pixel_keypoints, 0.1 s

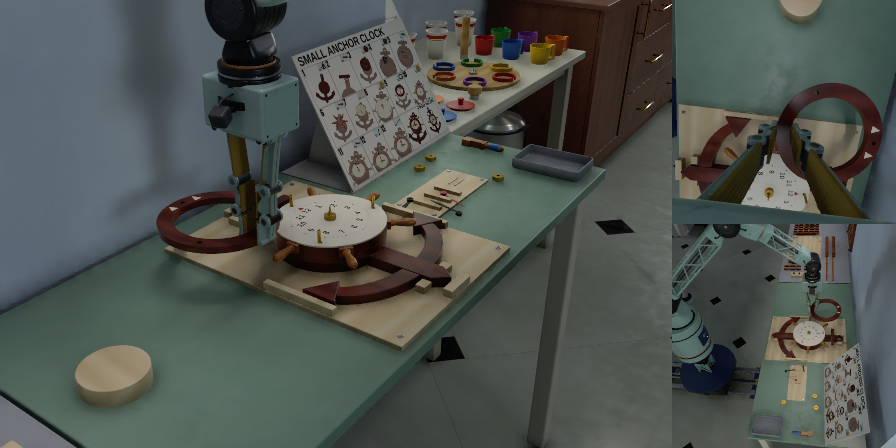R -124 2 1184, -1 88 47, -79 -29 53, 25. Base. Camera 657, -1 -89 -46

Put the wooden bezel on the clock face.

R453371513461478518451474506 B500500500
